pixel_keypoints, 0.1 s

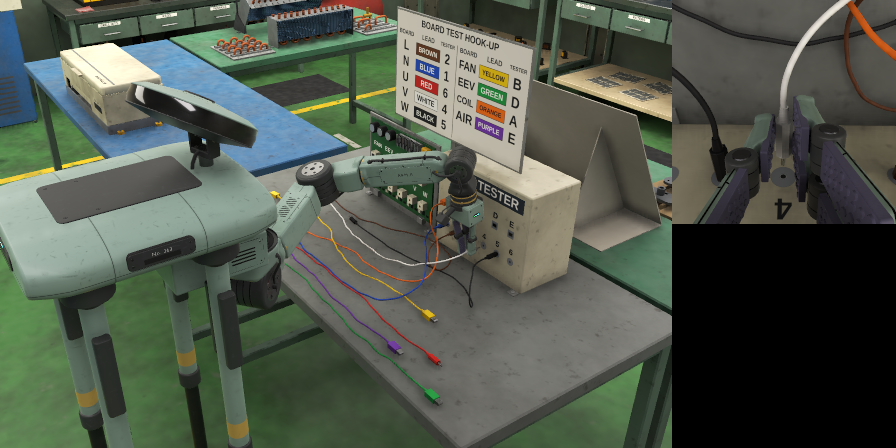R 337 58 1854, 18 80 57, -54 -40 74, 12. Base. Camera 1900, -2 -87 -49

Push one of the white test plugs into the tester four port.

R628474501633534503628530498
